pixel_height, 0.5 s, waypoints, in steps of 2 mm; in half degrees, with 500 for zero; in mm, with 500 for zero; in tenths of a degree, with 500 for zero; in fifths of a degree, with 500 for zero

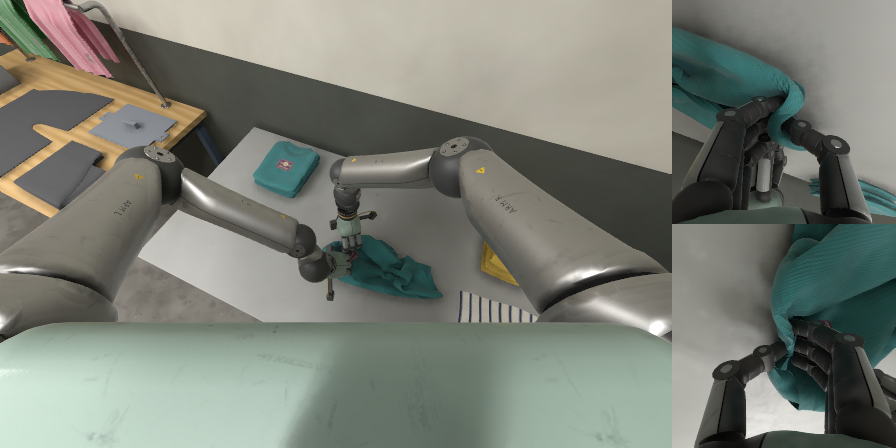R 42 777 366, 5 98 -20, 32 -20 -93, 3, tips 0 -6 138, 23 14 143, 0 15 144, -23 15 144. L 11 749 277, 25 90 35, -97 22 13, 2, tips 0 5 141, 23 -7 145, 0 -15 148, -23 -2 143. Base. Head 0 60. Camera 1597, 0 87 49, 100 0 0

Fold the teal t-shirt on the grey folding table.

R347243408500500500497t500510498i500490499m500489499r500490499 L338263424500500500498t500485492i500511495m500518493r500502498 B500500500 E500499
